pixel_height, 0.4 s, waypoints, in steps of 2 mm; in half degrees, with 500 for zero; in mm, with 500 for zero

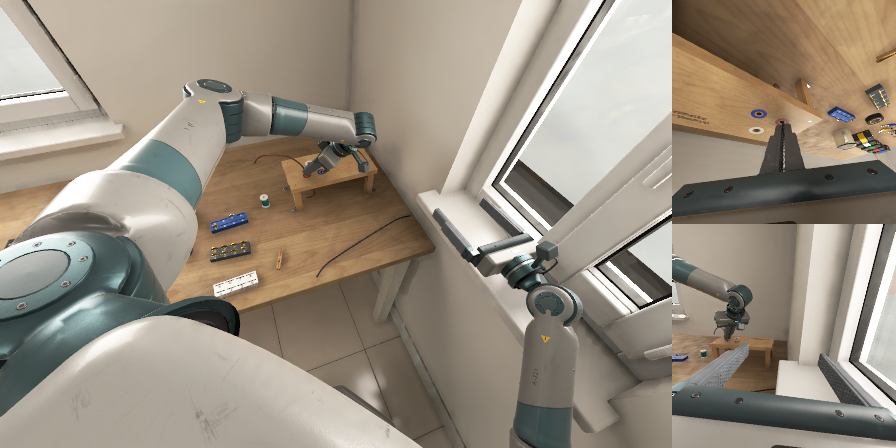R 302 491 430, -34 7 94, 94 8 33, 128. L -91 585 683, -60 75 29, -43 1 -90, 4. Camera 1490, 0 79 62, 100 0 0

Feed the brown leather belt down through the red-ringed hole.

R462209500500500500500 L308170451500500500498
